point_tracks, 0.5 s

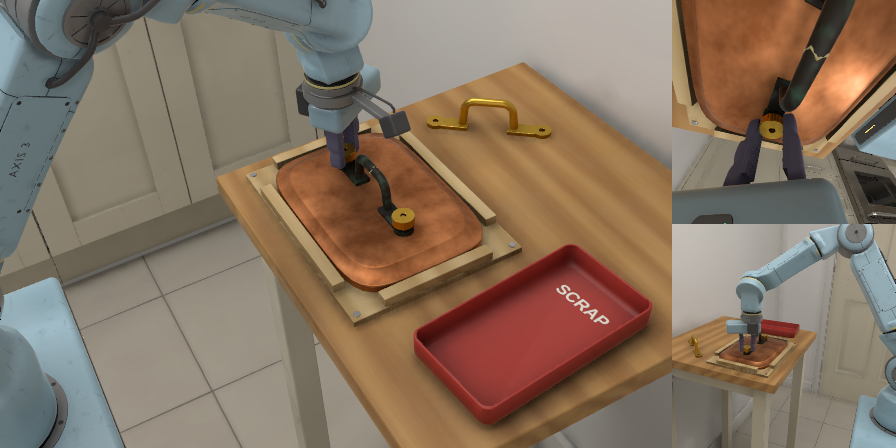R 5 -83 1079, 8 74 67, -49 61 -62, 24. Camera 709, -8 -74 -67
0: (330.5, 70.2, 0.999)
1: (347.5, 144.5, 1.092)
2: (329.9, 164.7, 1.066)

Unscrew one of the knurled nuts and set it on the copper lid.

0: (340.2, 69.9, 0.997)
1: (341.8, 146.7, 1.090)
2: (353.8, 161.9, 1.066)
